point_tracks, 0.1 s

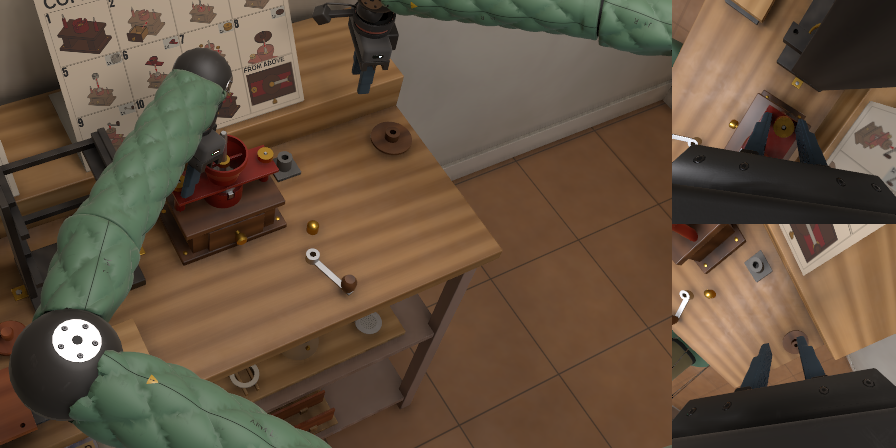R 44 -257 1512, -12 56 82, -19 -82 54, 36. L -255 -68 1392, -29 69 67, -75 -60 30, 35. Camera 2065, 12 -56 -82
0: (370.9, 25.2, 1.414)
1: (363.4, 88.4, 1.497)
2: (356.8, 65.1, 1.528)
10: (190.3, 123.7, 1.312)
11: (165.6, 170.9, 1.400)
12: (189.0, 190.5, 1.384)

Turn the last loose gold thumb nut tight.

0: (370.7, 25.2, 1.414)
1: (363.3, 88.4, 1.497)
2: (356.7, 65.1, 1.527)
10: (183.0, 127.5, 1.302)
11: (166.1, 170.8, 1.400)
12: (189.5, 190.4, 1.384)
